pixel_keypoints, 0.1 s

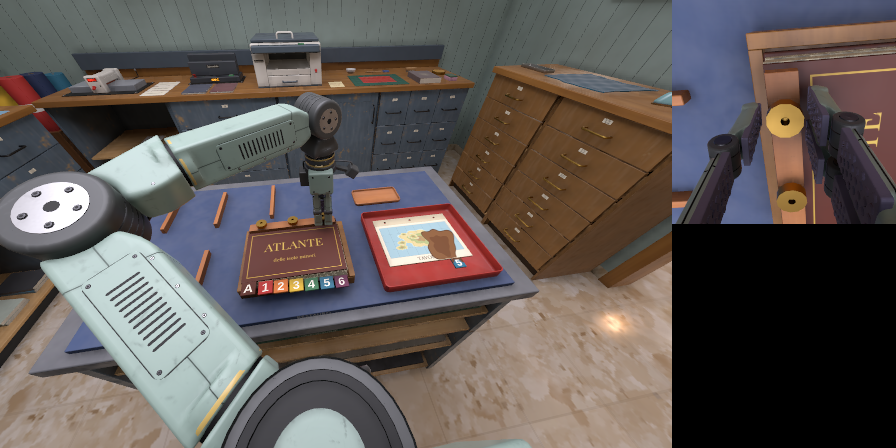R -34 -27 590, 0 71 70, 8 70 -71, 33. Base. Camera 1350, 0 -71 -71

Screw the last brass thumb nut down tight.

R484424500481475494491492506
